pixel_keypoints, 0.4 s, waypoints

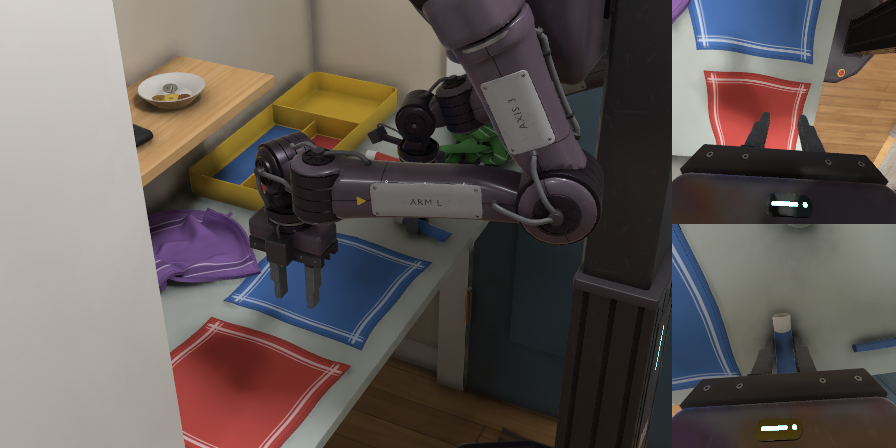R 142 -5 1768, 4 83 56, 57 -47 67, 27. L -54 95 1400, 3 83 56, 88 24 -41, 40. Base. Camera 995, -3 -83 -55

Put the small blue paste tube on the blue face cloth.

R578387487572486488582468488 L455493500479610500442592500 B500500500
